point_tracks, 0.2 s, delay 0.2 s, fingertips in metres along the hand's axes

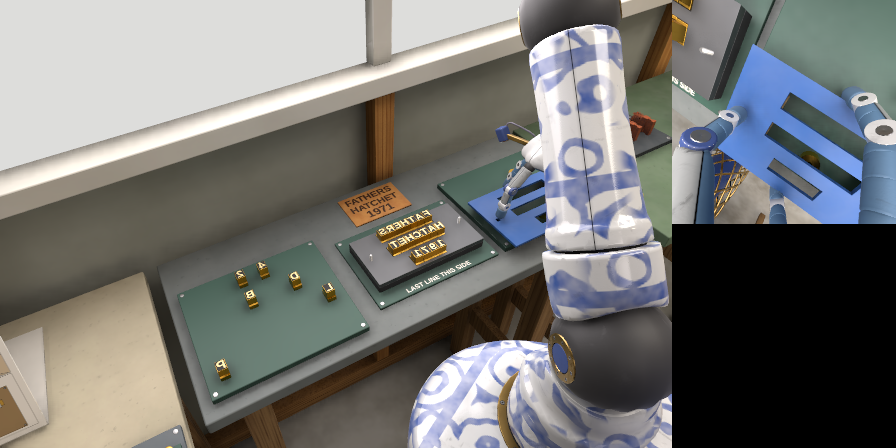R 356 -34 918, -19 79 58, 87 -14 47, 125, tips 0 -54 152, 73 30 146, -74 31 146. Base. Camera 665, -6 -72 -69
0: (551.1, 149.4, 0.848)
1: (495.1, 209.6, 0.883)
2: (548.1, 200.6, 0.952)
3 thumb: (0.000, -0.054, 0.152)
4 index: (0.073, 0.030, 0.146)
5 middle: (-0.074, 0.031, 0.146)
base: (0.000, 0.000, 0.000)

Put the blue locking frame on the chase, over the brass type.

0: (550.5, 147.5, 0.842)
1: (498.0, 208.2, 0.884)
2: (546.4, 198.6, 0.943)
4 index: (0.038, 0.022, 0.152)
5 middle: (-0.039, 0.022, 0.151)
